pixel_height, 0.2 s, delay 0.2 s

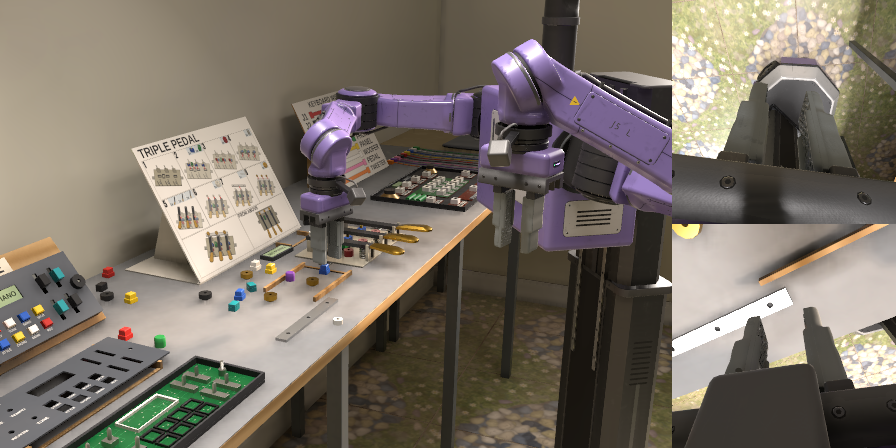R -17 504 1434, 0 100 1, 66 -1 75, 32. L 235 332 1004, 0 100 0, -76 0 65, 27. Base. Camera 597, 0 30 96, 100 0 0

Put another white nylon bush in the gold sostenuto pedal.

R334279081499500500500 L515238265500500500500 B500500500
